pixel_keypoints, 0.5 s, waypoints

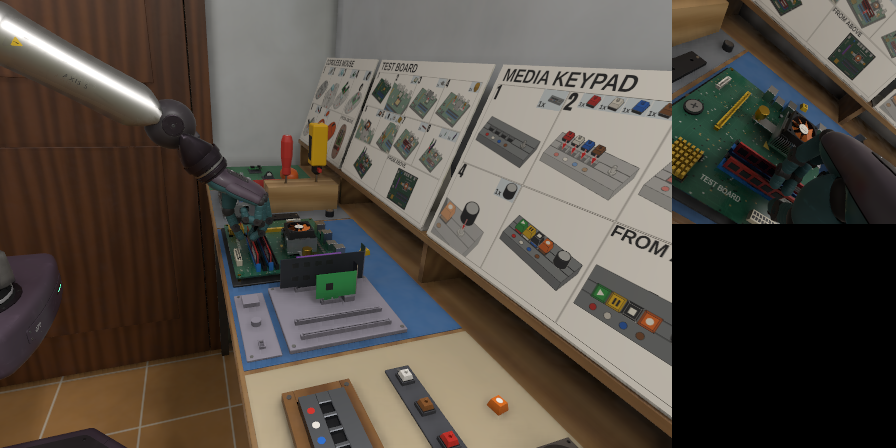R -171 17 749, -5 92 39, 94 -8 33, 8, tips 15 35 124, 23 57 125, 7 58 125, -10 40 64, -21 39 58. Base. Camera 372, 6 -92 -38

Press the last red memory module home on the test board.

R407428504400519502418517505t500500500i501503501m500502501r500500500l500500500 B500500500
